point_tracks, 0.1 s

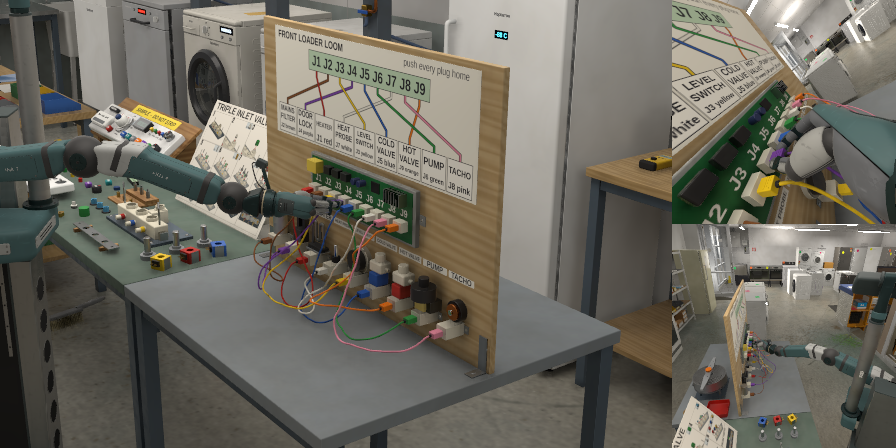R -4 -51 2371, 85 -6 52, 51 31 -80, 4, tips 14 33 124, 16 59 125, 7 46 62. Base. Camera 995, -1 -94 -33
0: (288.3, 203.8, 2.309)
1: (330.8, 199.7, 2.381)
2: (336.1, 202.8, 2.362)
3: (0.014, 0.033, 0.124)
4: (0.016, 0.059, 0.125)
5: (0.007, 0.046, 0.062)
base: (0.000, 0.000, 0.000)

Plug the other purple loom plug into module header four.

0: (289.3, 204.7, 2.312)
1: (332.2, 201.0, 2.383)
2: (336.6, 203.5, 2.367)
3: (0.019, 0.064, 0.110)
4: (0.022, 0.027, 0.109)
5: (0.006, 0.045, 0.063)
